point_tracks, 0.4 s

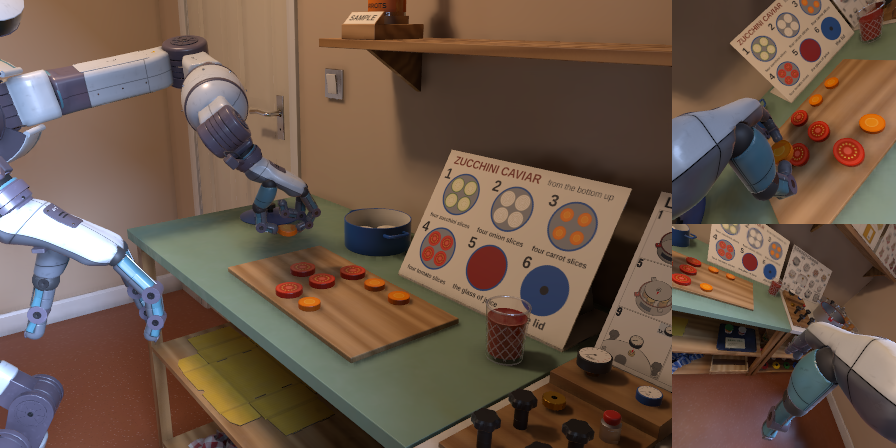R -299 123 764, 1 95 32, 100 -3 8, 119, tips 21 -14 152, 30 130 154, 6 130 155. L -106 18 1326, 1 94 35, -97 9 -24, 21, tips 24 -30 133, 25 -87 135, 9 -54 84. Base. Camera 543, 0 -95 -32
0: (80.4, 231.1, 0.726)
1: (35.6, 325.1, 0.758)
2: (150.8, 320.0, 0.769)
3: (0.021, -0.014, 0.152)
4: (0.030, 0.130, 0.154)
5: (0.006, 0.130, 0.155)
10: (283.7, 177.7, 1.284)
11: (276.3, 232.3, 1.321)
12: (294.9, 230.5, 1.331)
13: (0.024, -0.030, 0.133)
14: (0.025, -0.087, 0.135)
15: (0.009, -0.054, 0.084)
base: (0.000, 0.000, 0.000)

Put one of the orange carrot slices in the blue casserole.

0: (80.8, 231.3, 0.726)
1: (35.9, 325.2, 0.758)
2: (151.1, 320.2, 0.769)
10: (315.0, 162.0, 1.343)
11: (306.4, 214.1, 1.383)
12: (321.0, 211.4, 1.400)
13: (0.024, -0.031, 0.133)
14: (0.025, -0.085, 0.135)
15: (0.009, -0.055, 0.085)
